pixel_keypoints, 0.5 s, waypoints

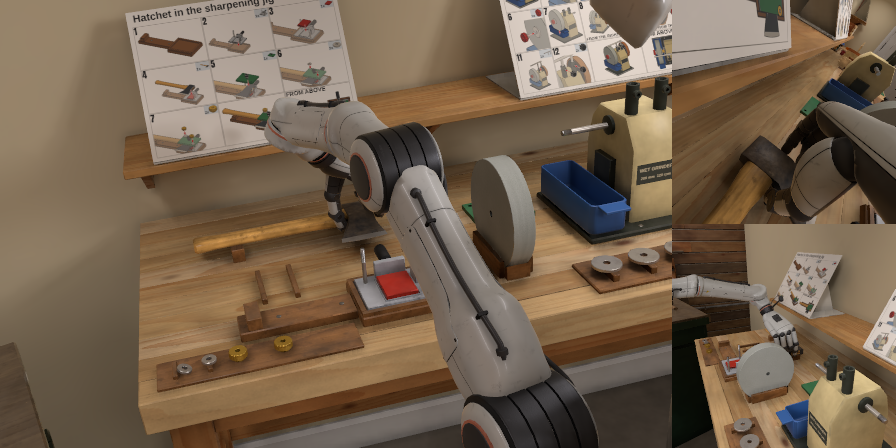R 50 -18 1575, 6 80 60, 90 -31 32, 39, tips 20 24 177, 21 108 178, 9 62 106, -14 57 94, -30 55 85. Base. Camera 743, -10 -89 -45

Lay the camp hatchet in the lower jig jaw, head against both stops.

R521410500515489503532480498t502515499i501489499m500499500r499500499l500500500 B500500500
